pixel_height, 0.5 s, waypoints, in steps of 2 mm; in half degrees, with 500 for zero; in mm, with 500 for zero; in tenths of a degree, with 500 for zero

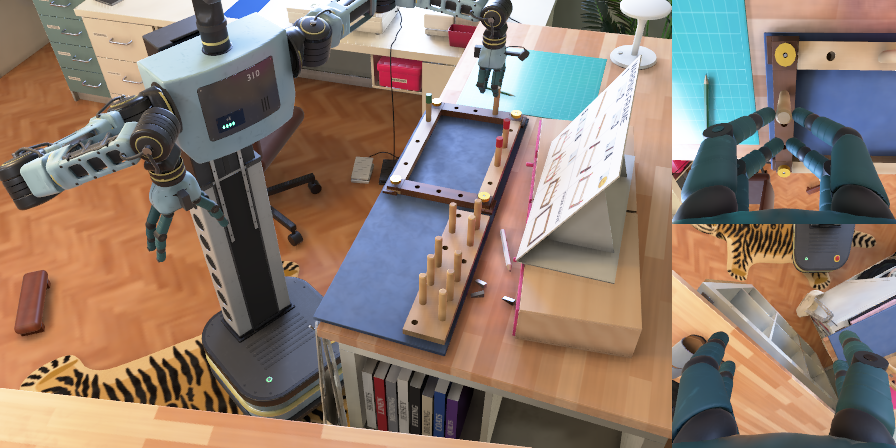R -347 831 883, 0 100 0, 79 0 62, 112, tips 19 -66 131, 19 66 131, -19 66 131, -19 -66 131. L 331 1017 1574, 0 100 1, -39 1 -92, 16, tips 19 16 130, 19 -17 130, -19 -8 128, -19 10 128. Base. Camera 2049, -6 69 73, 100 9 0

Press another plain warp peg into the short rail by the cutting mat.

R186231609t500500500i500500500m500500500r500500500 L488087536500513500509t500505501i500496501m500487503r500510503 B500500500
